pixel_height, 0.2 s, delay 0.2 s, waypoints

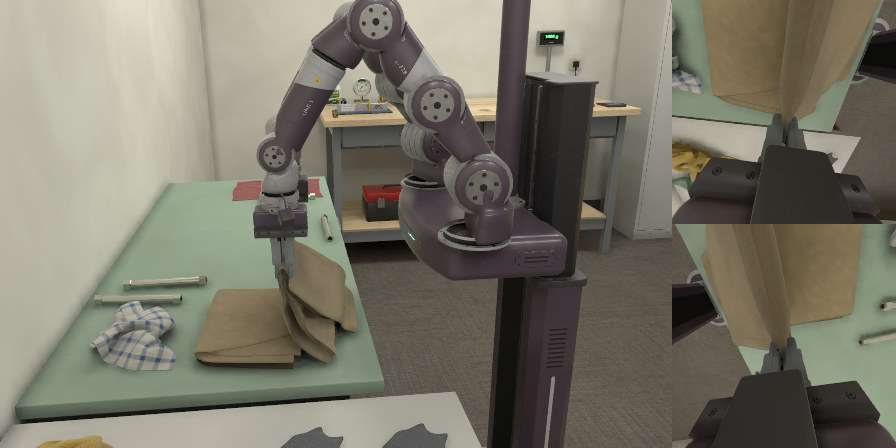R -117 436 1233, -1 100 0, -100 -1 -4, 11. L -108 438 1023, 0 100 0, 100 0 3, 9. Base. Camera 759, -1 32 95, 100 2 0

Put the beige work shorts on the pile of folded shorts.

R269244294500500506496 L262285293499500505496 B500501500
